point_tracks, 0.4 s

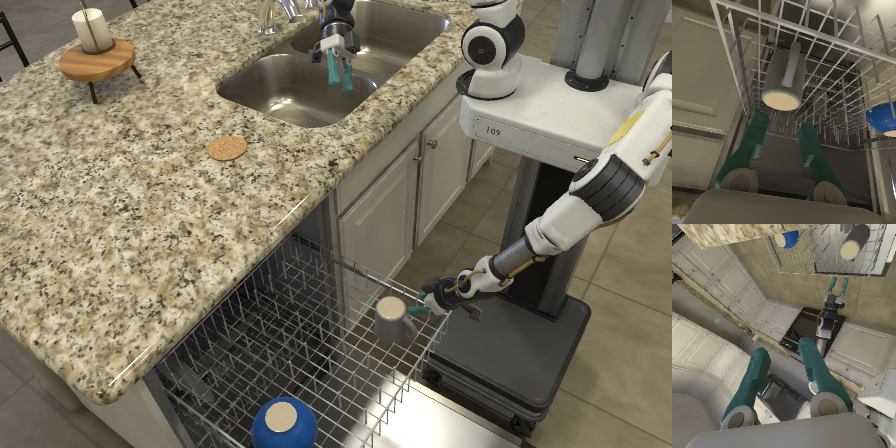R 10 -295 1151, 5 98 -18, 57 12 81, 32. L 193 183 1260, -47 32 82, -57 60 -56, 32. Camera 1198, -5 -71 -71
0: (336.9, 29.2, 1.172)
1: (332.8, 77.8, 1.130)
2: (346.9, 85.9, 1.172)
10: (452.8, 291.1, 1.161)
11: (413.5, 310.5, 1.245)
12: (424.5, 295.0, 1.274)

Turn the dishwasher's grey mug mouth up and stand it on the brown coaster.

0: (338.3, 44.2, 1.196)
1: (334.3, 92.3, 1.154)
2: (348.1, 99.7, 1.196)
10: (451.3, 301.0, 1.185)
11: (412.8, 319.3, 1.269)
12: (423.6, 303.9, 1.298)
